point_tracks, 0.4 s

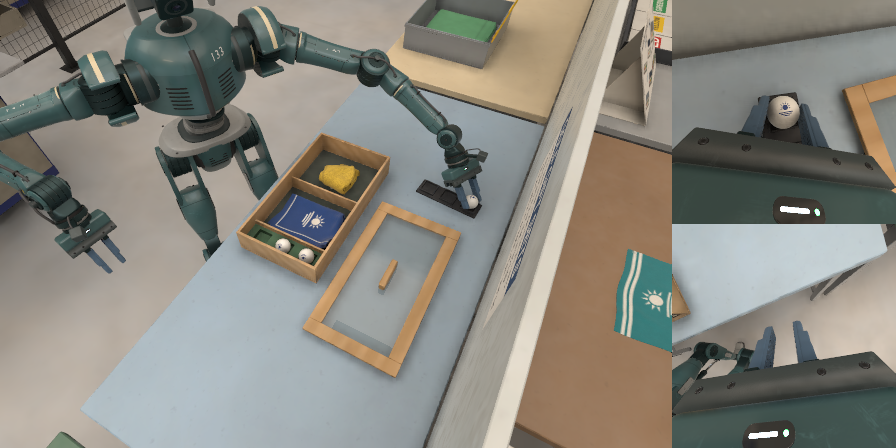R -529 93 993, 34 75 57, -62 63 -47, 26. L 412 -69 1269, 39 89 25, -82 46 -33, 41. Base. Camera 1009, -2 -61 -80
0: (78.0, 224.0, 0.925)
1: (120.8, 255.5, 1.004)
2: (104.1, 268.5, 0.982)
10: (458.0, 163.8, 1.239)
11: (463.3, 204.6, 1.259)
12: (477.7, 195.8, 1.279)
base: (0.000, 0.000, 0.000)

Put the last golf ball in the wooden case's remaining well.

0: (77.8, 223.9, 0.925)
1: (120.7, 255.4, 1.004)
2: (103.9, 268.4, 0.982)
10: (458.4, 145.6, 1.175)
11: (464.3, 188.3, 1.198)
12: (477.3, 180.9, 1.215)
